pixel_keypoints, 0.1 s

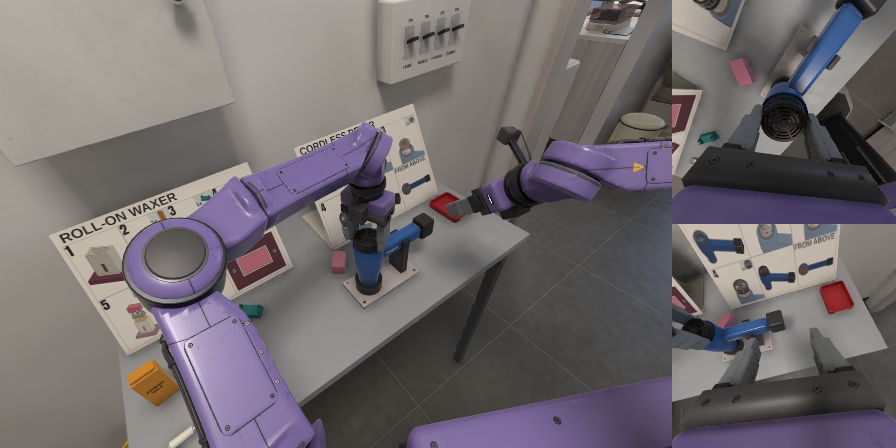R 269 -43 620, -26 14 95, 88 -37 30, 70. L 69 30 655, 8 74 67, 83 32 -45, 58. Base. Camera 640, -8 -74 -67

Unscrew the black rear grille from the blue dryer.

R679445500 L530452500545526507516513494 B500500500
